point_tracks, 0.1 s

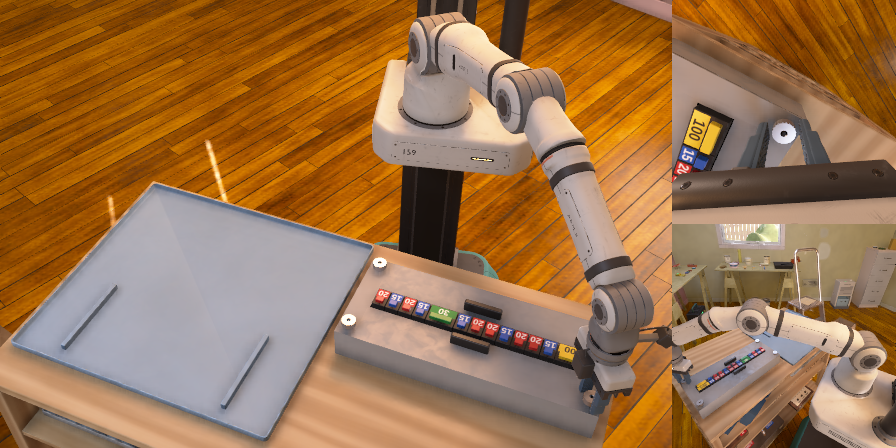R 420 283 1332, 2 73 68, 18 67 -72, 34. Base. Camera 2003, -2 -73 -68
0: (606.3, 349.8, 1.250)
1: (584.3, 382.2, 1.351)
2: (597.7, 409.4, 1.312)
base: (0.000, 0.000, 0.000)

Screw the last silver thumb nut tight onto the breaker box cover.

0: (606.3, 350.0, 1.250)
1: (587.5, 391.0, 1.339)
2: (594.3, 400.7, 1.325)
